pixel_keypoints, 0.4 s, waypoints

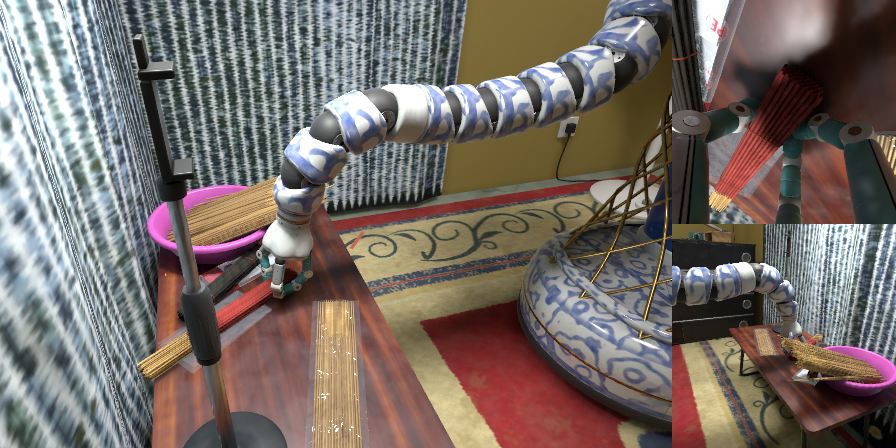R -108 121 840, -22 84 49, 72 48 -50, 23, tips 0 -31 147, 5 13 140, -6 13 141. Camera 559, -1 -85 -52

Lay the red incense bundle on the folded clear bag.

R453514500434582501451603498t500496500i503502501m497502500
